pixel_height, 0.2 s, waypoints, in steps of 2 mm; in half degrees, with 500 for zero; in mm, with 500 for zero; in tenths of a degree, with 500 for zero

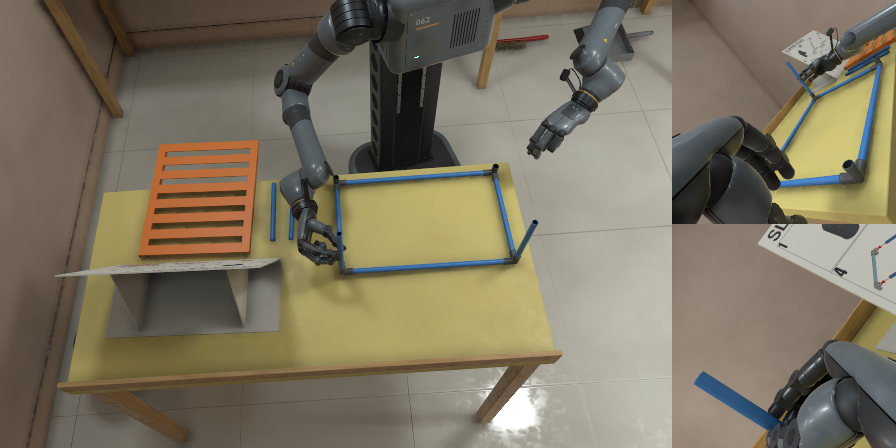R -73 1152 598, 83 -2 -56, -56 2 -83, 6, tips 15 32 124, 24 54 125, 6 55 124, -14 43 56. L 442 1171 883, -31 91 -28, 67 42 61, 35, tips 17 -21 123, 26 -72 124, 6 -72 125, -13 -40 67. Base. Camera 2051, -5 86 50, 100 6 0

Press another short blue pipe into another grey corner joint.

R335252447500500500494t505533485i499482492m500488494r500500500 L538148440500500500499t500500500i500500500r500500499 B500500500
